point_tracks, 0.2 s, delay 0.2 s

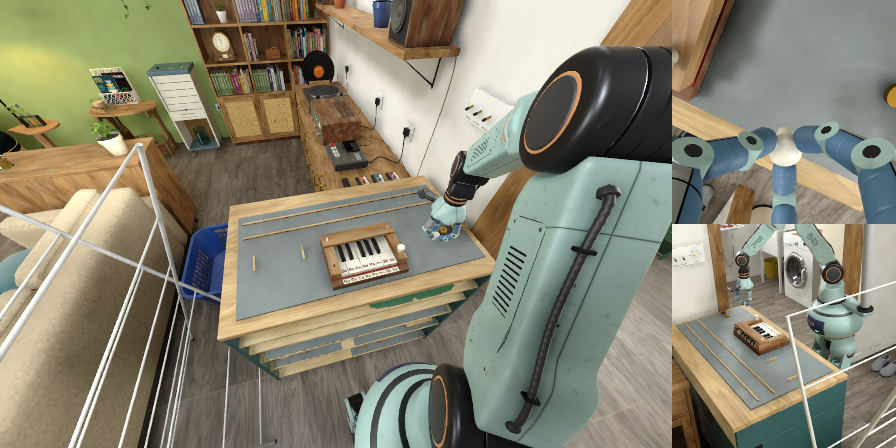R 322 32 723, 0 65 76, 97 -20 17, 15, tips 0 -14 145, 14 8 145, -15 9 146. Base. Head -14 49. Camera 687, 0 -66 -75
0: (449.2, 206.5, 0.632)
1: (430.0, 233.9, 0.720)
2: (439.7, 231.7, 0.726)
3: (0.000, -0.014, 0.145)
4: (0.014, 0.008, 0.145)
5: (-0.015, 0.009, 0.146)
base: (0.000, 0.000, 0.000)
head: (-0.249, 0.851)

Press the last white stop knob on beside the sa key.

0: (417.8, 213.4, 0.615)
1: (399.2, 241.4, 0.701)
2: (414.6, 237.9, 0.710)
3: (0.000, 0.017, 0.122)
4: (-0.025, -0.014, 0.108)
5: (0.024, -0.014, 0.108)
